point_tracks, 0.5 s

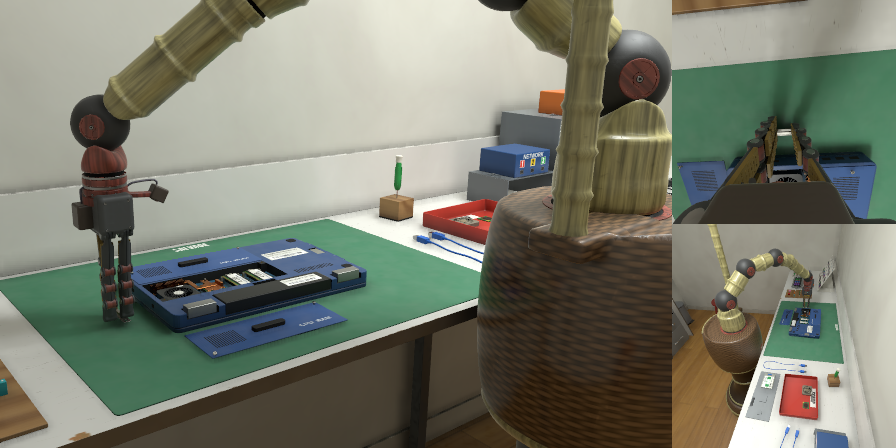R -344 122 1086, -2 96 27, -59 -23 77, 22. Base. Camera 448, 2 -96 -27
0: (107.3, 227.4, 1.053)
1: (117.7, 306.3, 1.069)
2: (108.2, 297.7, 1.102)
base: (0.000, 0.000, 0.000)

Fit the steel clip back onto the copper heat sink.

0: (136.3, 186.2, 1.067)
1: (143.4, 262.8, 1.092)
2: (138.6, 259.4, 1.107)
